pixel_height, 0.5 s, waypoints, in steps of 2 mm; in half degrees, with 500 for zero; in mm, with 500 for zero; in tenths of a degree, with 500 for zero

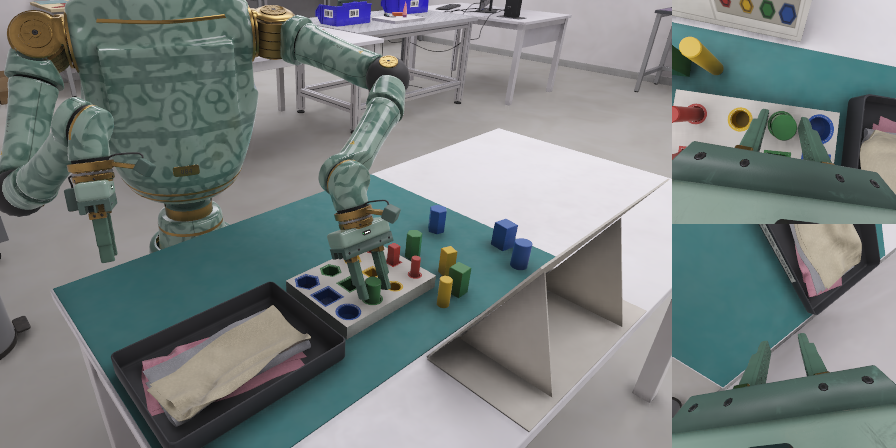R -377 460 714, 12 94 -32, 32 -34 -89, 39. L 75 559 753, 27 89 -37, -80 0 -60, 42. Base. Camera 1367, 1 49 87, 100 -1 0

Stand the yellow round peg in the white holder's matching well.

R108251453 L373277415500500500500 B500500500
